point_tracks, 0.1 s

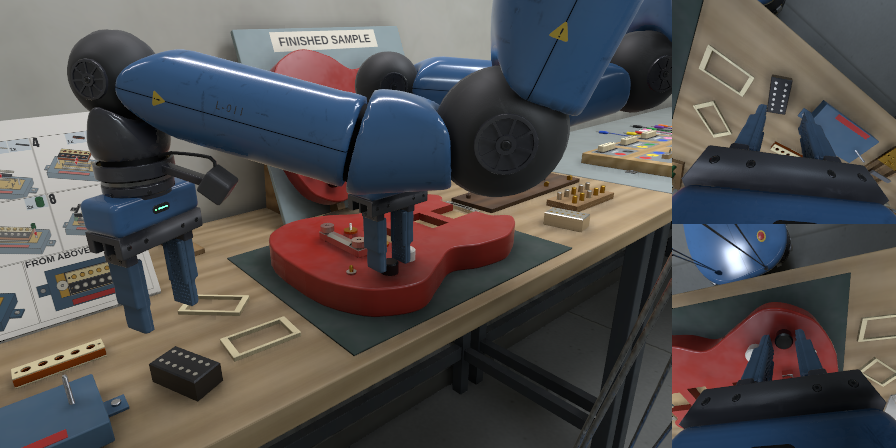R 72 44 642, 5 94 34, -81 24 -54, 33. L -177 82 486, 5 94 35, -50 32 -80, 48. Base. Camera 340, -5 -94 -35
0: (386.9, 168.6, 0.601)
1: (402.4, 250.2, 0.657)
2: (373.0, 261.0, 0.628)
10: (139.5, 190.8, 0.444)
11: (134.2, 319.7, 0.459)
12: (187.1, 289.1, 0.513)
base: (0.000, 0.000, 0.000)

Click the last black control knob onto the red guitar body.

0: (389.9, 155.3, 0.601)
1: (405.0, 238.1, 0.656)
2: (376.0, 248.3, 0.628)
10: (139.6, 190.7, 0.444)
11: (134.3, 319.7, 0.459)
12: (187.2, 289.1, 0.513)
